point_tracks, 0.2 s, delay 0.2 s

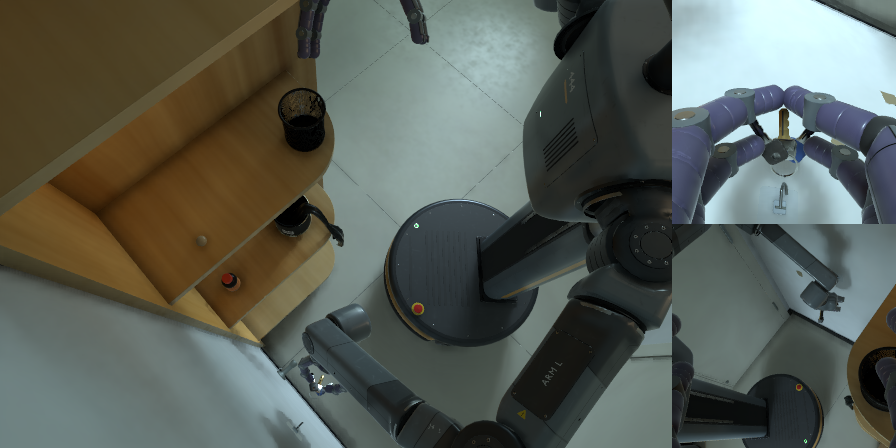R 39 -278 688, 11 94 31, -94 0 33, 151, tips 22 -87 176, 22 87 176, -22 87 176, -22 -87 176. L -33 389 1165, -23 65 73, 89 44 -11, 0, tips 22 7 175, 22 -9 175, -22 -25 176, -22 26 175. Camera 2005, 0 -31 -95
0: (353.3, -50.2, 0.651)
1: (417.8, 31.6, 0.660)
2: (308.7, 46.7, 0.716)
3: (0.022, -0.087, 0.176)
4: (0.022, 0.087, 0.176)
5: (-0.022, 0.087, 0.176)
6: (-0.022, -0.087, 0.176)
10: (332.7, 354.0, 1.078)
11: (325.6, 376.4, 1.164)
12: (318.7, 372.7, 1.167)
13: (0.022, 0.007, 0.175)
14: (0.022, -0.009, 0.175)
15: (-0.022, -0.025, 0.176)
16: (-0.022, 0.026, 0.175)

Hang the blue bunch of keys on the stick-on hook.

0: (353.9, -50.5, 0.650)
1: (418.5, 31.3, 0.660)
2: (309.2, 46.5, 0.716)
10: (331.4, 354.3, 1.079)
11: (325.3, 377.4, 1.164)
12: (318.4, 373.6, 1.167)
13: (0.022, 0.005, 0.174)
14: (0.022, -0.005, 0.174)
15: (-0.022, -0.022, 0.175)
16: (-0.022, 0.023, 0.174)
